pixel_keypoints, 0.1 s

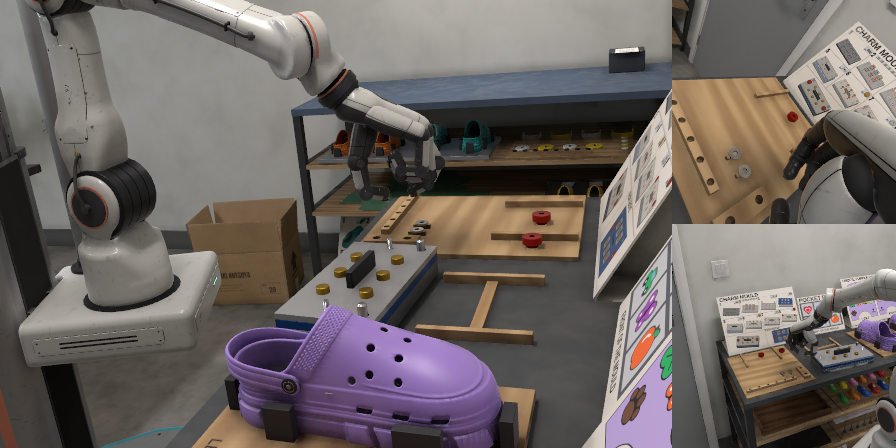R 100 -37 1145, 11 95 30, 98 -16 12, 13, tips 24 42 154, 24 92 156, 9 62 105, -14 57 94, -30 55 85. Base. Camera 1224, -11 -94 -31

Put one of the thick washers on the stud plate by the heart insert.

R569342536564454533585447540t500499500i500500500m500500500r500500499l501500500 B500500500
